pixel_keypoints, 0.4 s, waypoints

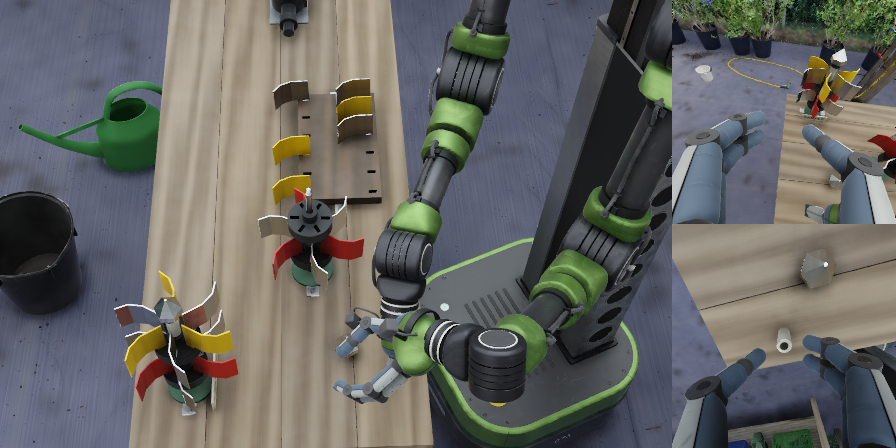R 99 232 1618, 1 56 83, 11 -82 56, 40, tips 0 -29 146, 12 29 147, -12 28 147. L 16 204 1342, -82 37 43, -7 -82 57, 40, tips 0 29 145, 12 -28 147, -12 -28 147. Base. Camera 1543, -1 -57 -82

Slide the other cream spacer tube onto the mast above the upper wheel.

R560668517556734519557702512t500510500i500490500m500492500 L583673500509687499512740501t500499500i500500500m500501500 B500500500
